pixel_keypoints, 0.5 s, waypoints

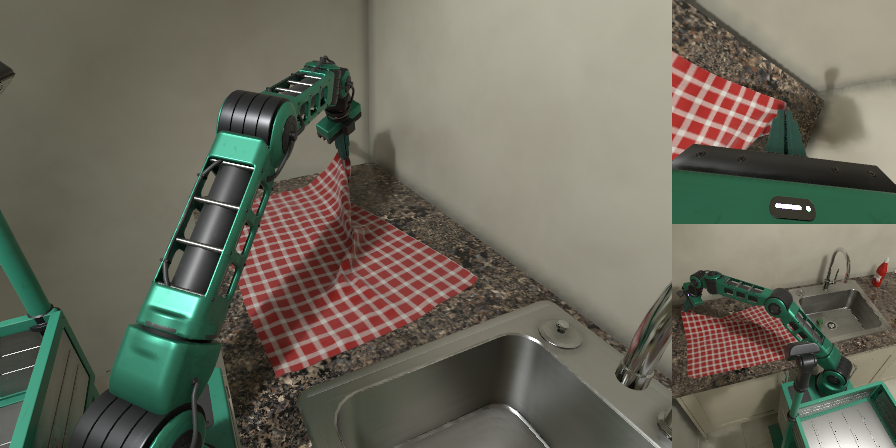R 24 -212 1203, 11 48 87, 68 -67 29, 2. Camera 1444, -5 -86 -51

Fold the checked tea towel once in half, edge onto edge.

R514387541514422542517419539
